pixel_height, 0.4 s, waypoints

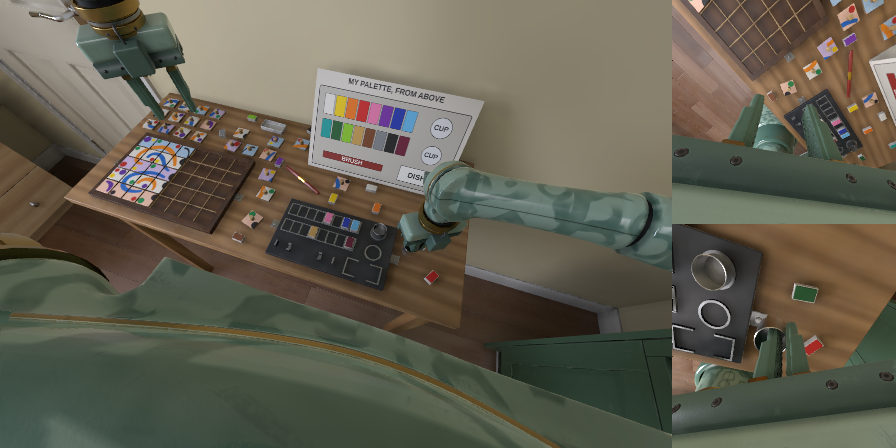R 182 513 217, 1 100 0, 98 -1 21, 6. L -284 286 383, 0 100 -1, 93 0 37, 44. Base. Camera 583, 0 88 47, 100 0 0

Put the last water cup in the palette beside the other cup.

R382243061500500501494 L173106297500500500500 B500500500
